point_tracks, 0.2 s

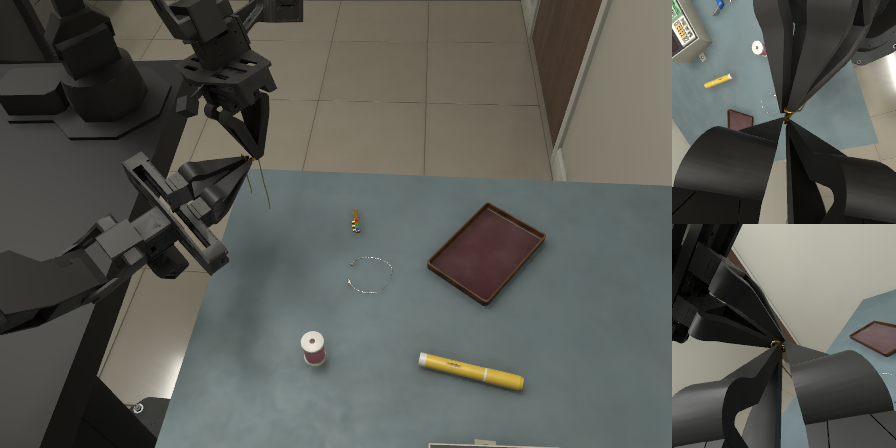R -106 -64 613, 73 -58 37, 67 71 -22, 4. L -90 -87 615, 32 74 60, -60 -33 73, 4. Camera 633, -7 -64 -77
0: (150.2, 227.7, 0.569)
1: (234.2, 158.8, 0.615)
2: (247.6, 173.2, 0.610)
10: (207.6, 47.4, 0.544)
11: (250.8, 143.5, 0.624)
12: (261.3, 148.3, 0.606)

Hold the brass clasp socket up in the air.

0: (150.1, 227.7, 0.569)
1: (235.3, 160.0, 0.615)
2: (246.5, 172.2, 0.610)
10: (207.6, 47.5, 0.544)
11: (251.6, 143.9, 0.623)
12: (260.5, 148.0, 0.608)
